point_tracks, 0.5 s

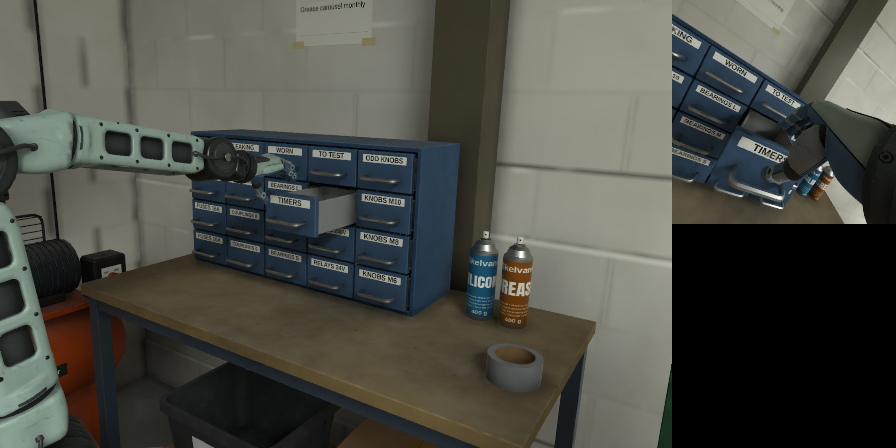R -135 -82 1192, 25 62 74, 60 -70 39, 57, tips 13 5 105, 18 75 105, 3 74 105, -11 74 102, -23 76 92. Camera 1363, 2 -97 -22
0: (253.9, 146.3, 1.103)
1: (262.4, 197.8, 1.177)
2: (284.7, 174.2, 1.207)
3: (0.013, 0.005, 0.105)
4: (0.018, 0.075, 0.105)
5: (0.003, 0.074, 0.105)
6: (-0.011, 0.074, 0.102)
7: (-0.023, 0.076, 0.092)

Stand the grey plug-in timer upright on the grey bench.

0: (272.7, 126.2, 1.143)
1: (271.2, 179.1, 1.209)
2: (300.6, 164.4, 1.232)
3: (0.012, 0.005, 0.105)
6: (-0.011, 0.075, 0.103)
7: (-0.024, 0.076, 0.091)
